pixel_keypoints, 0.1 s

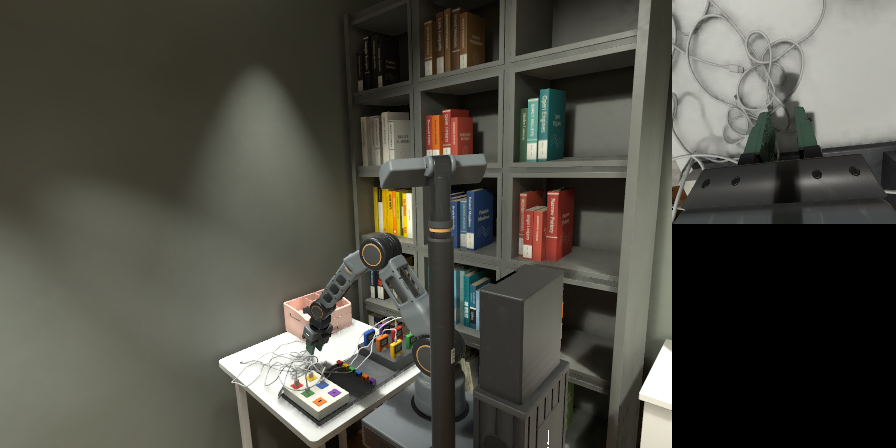R -80 453 1401, -19 88 44, 75 -16 65, 27. Base. Camera 762, -6 -98 -18

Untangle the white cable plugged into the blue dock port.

R483645500473685503481680498 B500500500
